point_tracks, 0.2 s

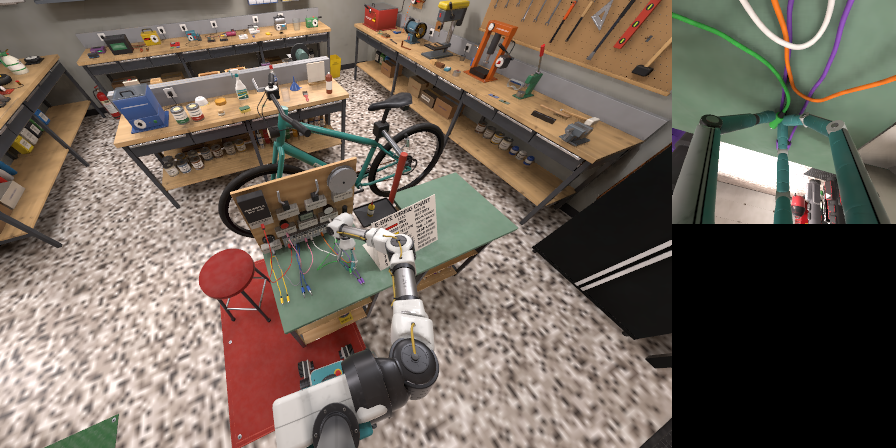R 87 246 1241, 17 88 44, 97 -22 6, 6, tips 0 -20 198, 3 1 199, -4 0 200. Base. Camera 1166, -1 -59 -81
0: (347.5, 249.5, 1.189)
1: (348.5, 268.0, 1.241)
2: (352.9, 266.9, 1.242)
3: (0.000, -0.020, 0.198)
4: (0.003, 0.001, 0.199)
5: (-0.004, 0.000, 0.200)
base: (0.000, 0.000, 0.000)

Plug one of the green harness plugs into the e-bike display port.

0: (347.7, 249.6, 1.190)
1: (348.4, 268.2, 1.242)
2: (353.4, 267.0, 1.244)
3: (0.000, -0.015, 0.197)
4: (-0.007, -0.004, 0.195)
5: (0.008, -0.005, 0.195)
